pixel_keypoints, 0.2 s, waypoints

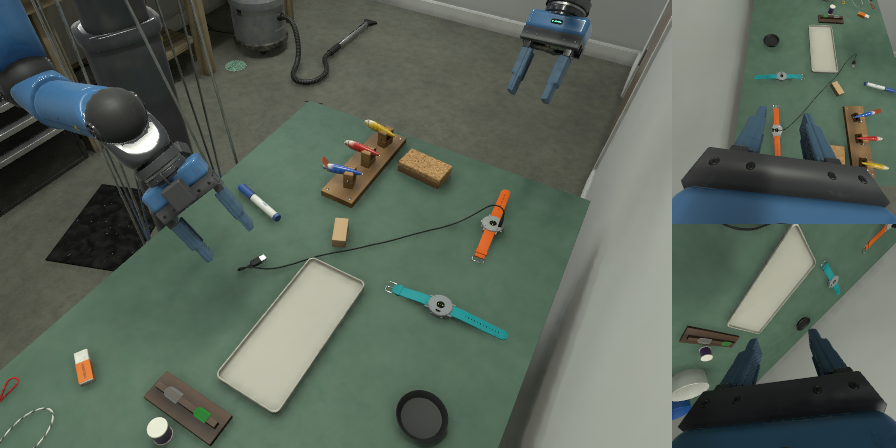R -166 19 731, 57 73 37, 80 -60 -4, 66. L 328 -225 819, -37 92 15, -78 -40 48, 48. Base. Camera 765, 0 -67 -74

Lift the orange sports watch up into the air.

R363412516394530496432477540 L734172510687267493728282504 B500500500
